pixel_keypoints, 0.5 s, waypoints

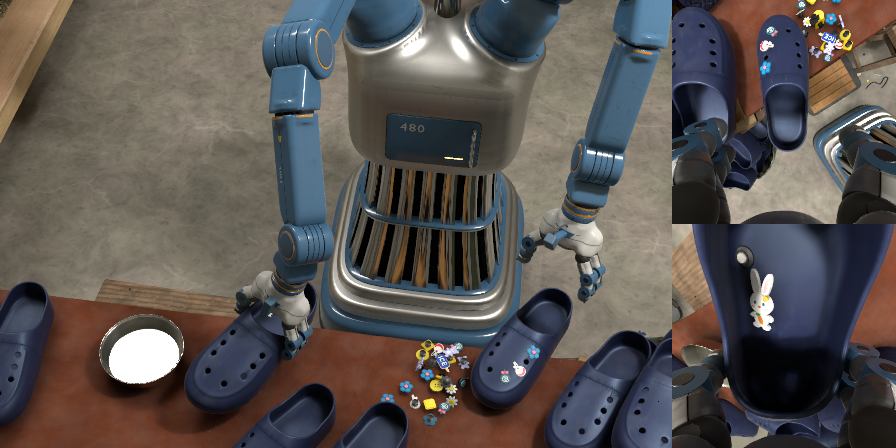R -118 177 1847, -32 67 66, 78 59 -22, 93, tips 0 -58 116, 15 56 118, -15 58 118. L 383 80 1827, -19 83 53, -78 -45 44, 103, tips 0 64 116, 15 -62 118, -16 -62 118. Camera 1613, -1 -65 -76

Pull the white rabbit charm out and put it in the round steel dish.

R453587498409624497451676501t500527498i500477499m500477499 L740481500688541501751594499t500500500i500499500m500500500
